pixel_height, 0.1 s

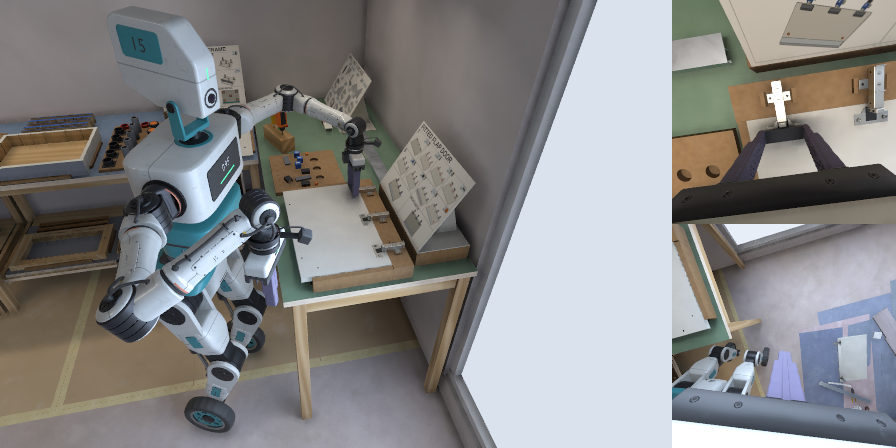R -139 748 631, 0 100 0, -19 0 -98, 0. L 75 960 1378, 0 100 0, 21 0 -98, 67. Base. Camera 1028, 1 64 77, 100 -1 0

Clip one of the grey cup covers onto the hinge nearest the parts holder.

L352188059500500500490 B500500500
